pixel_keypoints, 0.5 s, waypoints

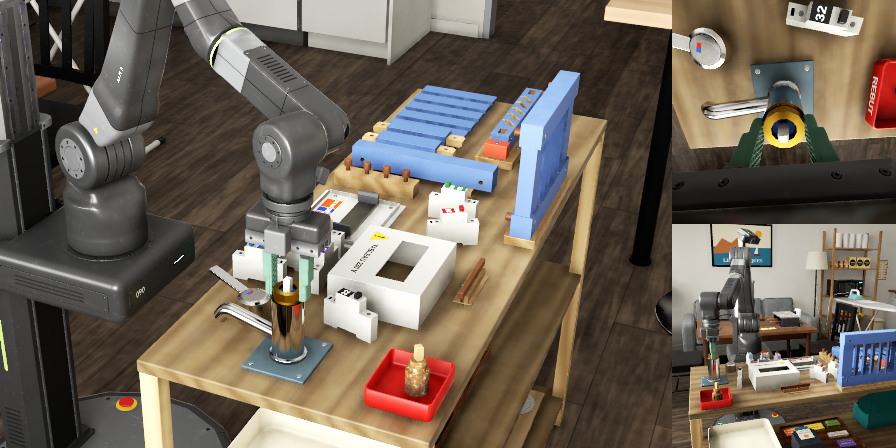R -68 91 1536, -2 88 47, 92 20 -33, 41. Base. Camera 1773, 2 -88 -47

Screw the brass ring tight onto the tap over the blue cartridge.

R451483500450579508453607491 B500500500
